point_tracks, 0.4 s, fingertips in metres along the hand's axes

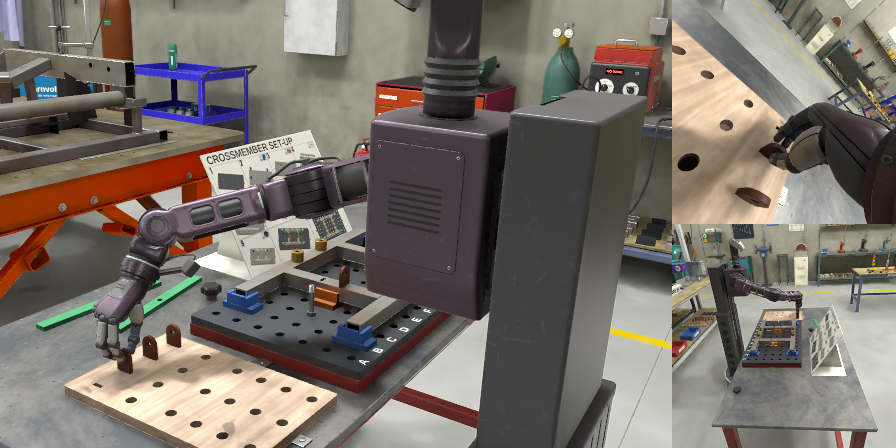R -338 203 1141, -3 95 31, -54 24 -81, 14, tips 12 26 105, 20 52 106, 5 53 105, -8 34 55, -18 32 50. Base. Camera 588, 3 -95 -31
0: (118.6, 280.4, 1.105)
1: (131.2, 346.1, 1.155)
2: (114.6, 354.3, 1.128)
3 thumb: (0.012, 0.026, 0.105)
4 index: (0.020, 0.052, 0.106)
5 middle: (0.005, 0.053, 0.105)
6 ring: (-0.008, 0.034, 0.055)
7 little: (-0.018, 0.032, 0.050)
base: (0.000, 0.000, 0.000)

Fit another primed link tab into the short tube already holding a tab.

0: (119.2, 283.6, 1.107)
1: (128.3, 350.7, 1.152)
2: (118.6, 355.6, 1.136)
3 thumb: (0.012, 0.036, 0.105)
4 index: (0.020, 0.042, 0.106)
5 middle: (0.005, 0.044, 0.105)
6 ring: (-0.009, 0.034, 0.055)
7 little: (-0.017, 0.032, 0.049)
